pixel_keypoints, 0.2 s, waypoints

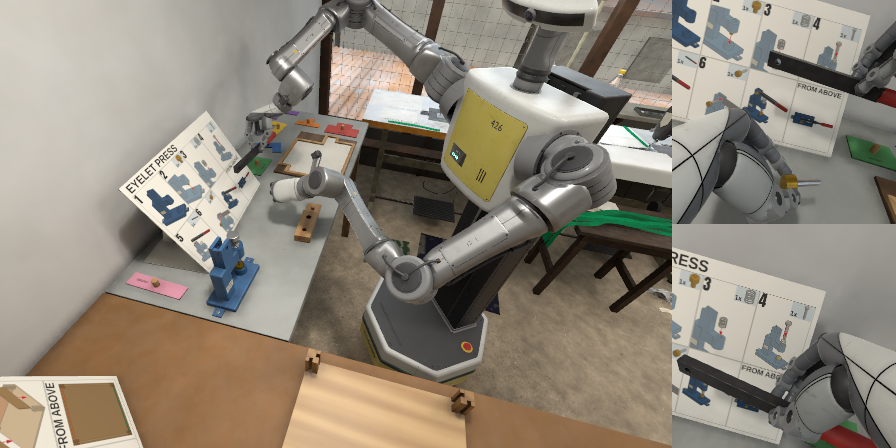R -254 -252 1009, -17 90 40, -96 -25 16, 6, tips 17 40 134, 25 63 135, 6 62 135, -11 47 61. L -170 -111 1017, -16 0 99, 98 -16 16, 6, tips 16 -35 134, 17 -65 135, 7 -49 68, -11 -46 60. Base. Camera 712, 7 -72 -69

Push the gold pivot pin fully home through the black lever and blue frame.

R424325500424384501419382499t493524490i498488495m499489494r500499500 L449454455448455458444458459t503471488i505529486m500500500r500500500 B500500500
